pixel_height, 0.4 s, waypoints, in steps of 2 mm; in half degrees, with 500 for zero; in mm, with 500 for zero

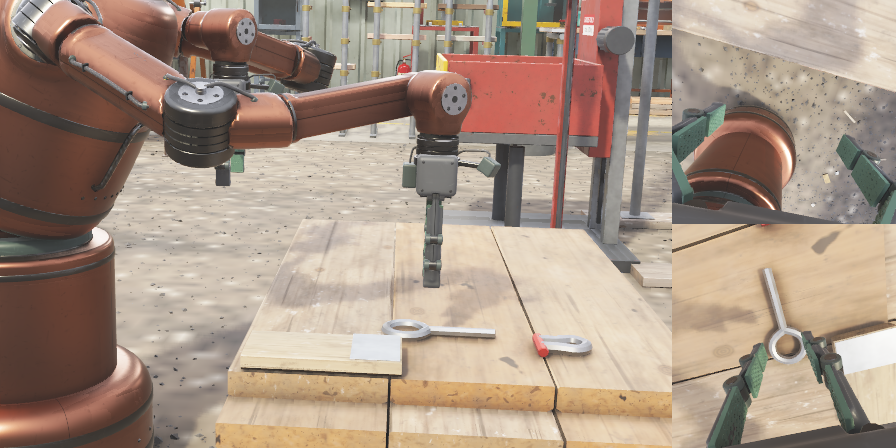R 158 382 1447, 0 100 0, -7 0 -100, 49. L -185 297 1736, 0 100 0, -7 0 -100, 138. Camera 915, 1 21 98, 100 -2 0

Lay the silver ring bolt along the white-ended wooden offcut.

R441322223500501500500 L230178309
